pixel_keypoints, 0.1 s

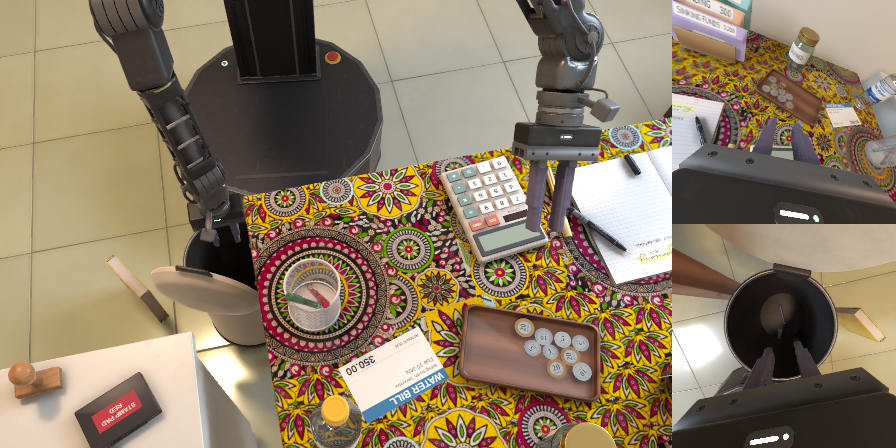R -247 31 1395, 1 46 89, -98 20 -9, 35. L 309 -2 915, -5 96 26, -98 0 -20, 26. Camera 1676, -1 -46 -89

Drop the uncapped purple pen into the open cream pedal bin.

R378470477399505479375512479 L717376500
